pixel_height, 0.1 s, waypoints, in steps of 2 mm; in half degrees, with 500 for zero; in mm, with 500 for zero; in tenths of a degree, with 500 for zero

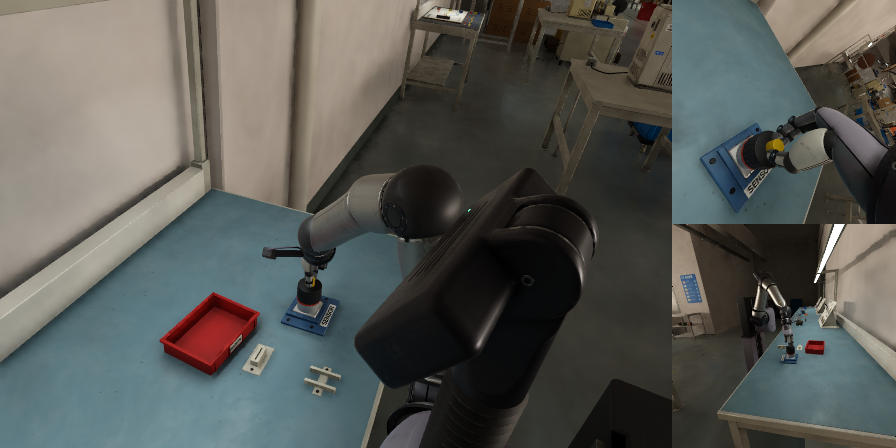R 9 623 743, 0 100 -1, 8 1 100, 11, tips 13 26 104, 20 49 105, 5 50 105, -8 36 47. Base. Camera 1515, 5 54 84, 99 -10 0

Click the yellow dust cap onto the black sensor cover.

R309277448500500500489t503512496i499494498m500495498r500500500 B500501500
